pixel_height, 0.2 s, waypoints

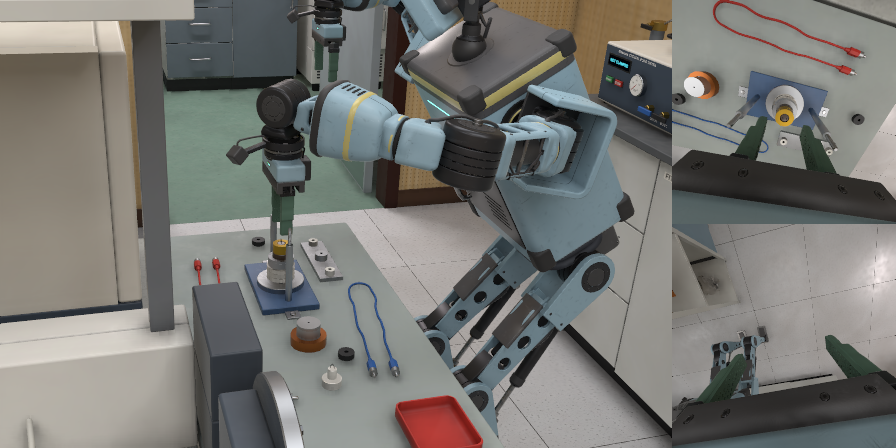R -5 501 2011, 0 100 0, -30 0 95, 110. L -68 583 1277, 0 100 -1, -30 1 95, 47. Base. Camera 716, 2 42 91, 100 -4 0

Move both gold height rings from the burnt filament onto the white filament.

R325070215 L281227119501502500500 B500500500
